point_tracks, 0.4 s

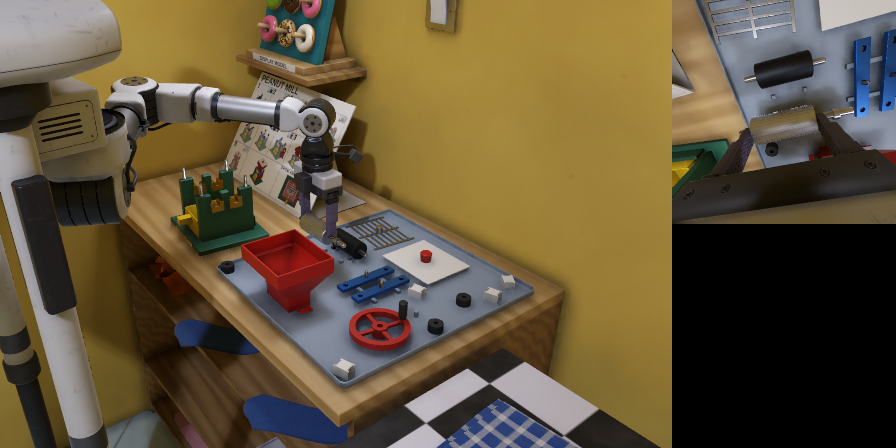R -38 -8 1329, 0 89 45, 58 37 -72, 85. Base. Camera 693, 1 -89 -46
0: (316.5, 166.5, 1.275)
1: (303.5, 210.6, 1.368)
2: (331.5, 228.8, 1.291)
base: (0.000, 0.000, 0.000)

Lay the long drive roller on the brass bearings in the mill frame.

0: (285.1, 127.6, 1.269)
1: (275.8, 175.1, 1.358)
2: (298.8, 190.0, 1.289)
